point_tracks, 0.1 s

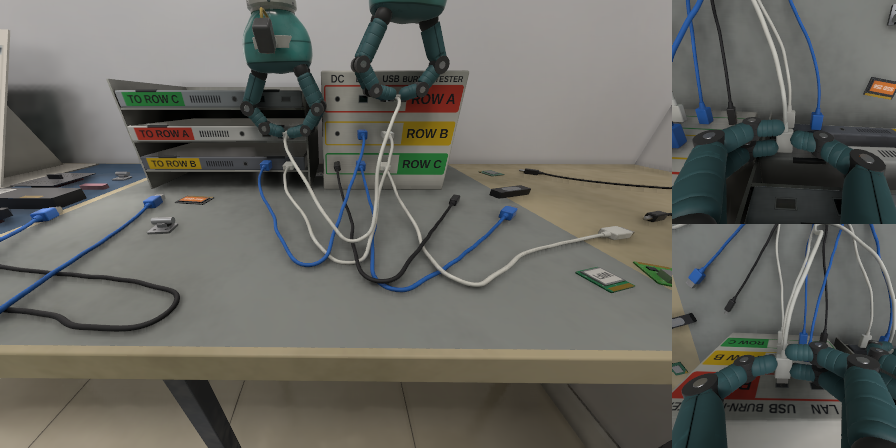R 81 -173 318, -2 84 54, -100 3 -9, 9, tips 0 -15 129, 12 9 129, -12 13 131. L -74 -137 357, 3 85 53, -100 1 3, 8, tips 0 15 130, 12 -8 130, -12 -13 131. Base. Head 0 29. Camera 143, 0 -88 -48
0: (409.3, -19.7, 0.253)
1: (402.4, 101.2, 0.319)
2: (382.5, 100.9, 0.316)
3: (0.000, -0.015, 0.129)
4: (0.012, 0.009, 0.129)
5: (-0.012, 0.013, 0.131)
10: (275.8, 40.5, 0.293)
11: (279.7, 137.1, 0.358)
12: (297.2, 136.6, 0.357)
13: (0.000, 0.015, 0.130)
14: (0.012, -0.008, 0.130)
15: (-0.012, -0.013, 0.131)
base: (0.000, 0.000, 0.000)
head: (-0.001, 0.499)

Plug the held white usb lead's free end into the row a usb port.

0: (406.5, -11.5, 0.262)
1: (397.6, 104.3, 0.327)
2: (384.2, 104.1, 0.326)
3: (0.000, -0.003, 0.122)
4: (0.012, 0.002, 0.125)
5: (-0.012, 0.001, 0.125)
10: (276.1, 45.0, 0.303)
11: (282.4, 138.1, 0.368)
12: (294.6, 137.8, 0.367)
13: (0.000, 0.009, 0.125)
14: (0.012, -0.008, 0.127)
15: (-0.012, -0.009, 0.127)
